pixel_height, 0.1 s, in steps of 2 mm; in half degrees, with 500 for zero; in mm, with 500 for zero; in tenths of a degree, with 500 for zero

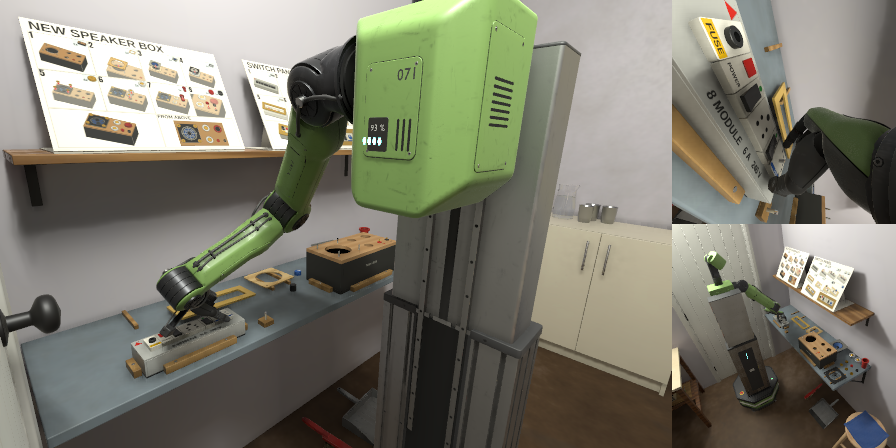R -287 447 791, 48 71 52, -72 -2 69, 33, tips 15 14 124, 15 79 126, 6 44 65, -10 42 58. Base. Camera 1271, 1 25 97, 100 -3 0

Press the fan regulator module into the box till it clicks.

R217311414501499500499t500499500i500500500m500499506r500499505 B500500500
